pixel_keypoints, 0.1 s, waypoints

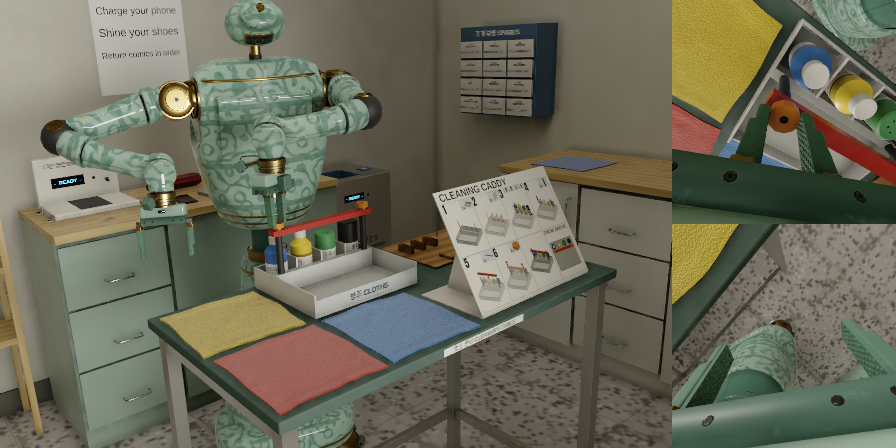R -431 73 1630, 7 99 11, -99 8 -7, 110. L -145 -10 1559, 6 96 27, 53 -26 81, 29. Base. Camera 610, -5 -96 -27

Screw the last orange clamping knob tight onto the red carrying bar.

R327471500 L436421500446489497434495504 B500500500
